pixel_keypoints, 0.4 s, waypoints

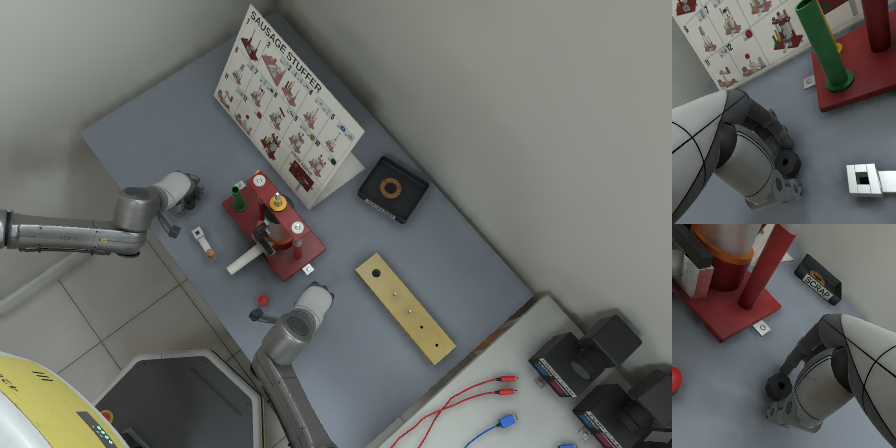R -61 194 1325, -7 31 95, 56 -78 29, 22, tips 14 24 134, 16 78 136, 7 47 80, -10 43 71. L -365 -51 1384, -7 31 95, -49 82 -30, 38, tips 14 -24 134, 25 -78 136, 7 -78 136, -11 -44 71. Base. Camera 1340, 7 -31 -95

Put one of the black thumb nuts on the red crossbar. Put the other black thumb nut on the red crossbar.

R475606500469628501477612499t501506500i500494500m500500500r500500500 L343441500347479502358456499t501495500i500507500m500506500r500499499 B500500500
